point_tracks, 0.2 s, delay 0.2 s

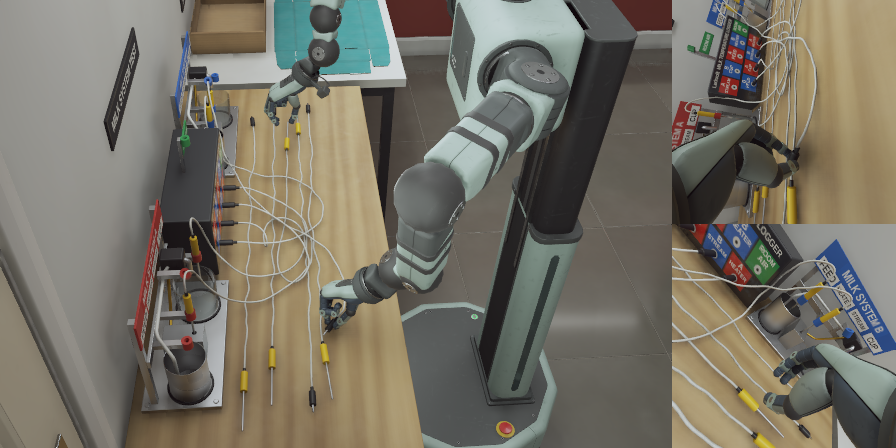R -124 -248 1665, 0 72 70, -100 2 -2, 21, tips 12 22 104, 20 56 105, 5 56 105, -8 34 55. L -3 182 1292, -22 86 45, 80 42 -42, 0, tips 13 -34 103, 13 -53 106, 5 -37 56, -8 -32 49. Base. Camera 1039, 1 -73 -68
0: (280.4, 75.3, 1.582)
1: (291.6, 118.8, 1.666)
2: (274.3, 119.0, 1.665)
3: (0.012, 0.022, 0.104)
4: (0.020, 0.056, 0.105)
5: (0.005, 0.056, 0.105)
6: (-0.008, 0.034, 0.055)
10: (347.8, 267.3, 1.238)
11: (337.5, 324.2, 1.288)
12: (328.8, 319.0, 1.297)
13: (0.013, -0.034, 0.103)
14: (0.013, -0.053, 0.106)
15: (0.005, -0.037, 0.056)
16: (-0.008, -0.032, 0.049)
base: (0.000, 0.000, 0.000)

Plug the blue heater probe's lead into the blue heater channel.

0: (280.3, 75.3, 1.582)
1: (291.5, 118.7, 1.666)
2: (274.3, 119.0, 1.665)
3: (0.013, 0.022, 0.104)
10: (340.0, 222.0, 1.214)
11: (328.3, 282.7, 1.260)
12: (320.3, 277.3, 1.271)
13: (0.016, -0.047, 0.098)
14: (0.015, -0.041, 0.102)
15: (0.005, -0.037, 0.057)
16: (-0.008, -0.032, 0.050)
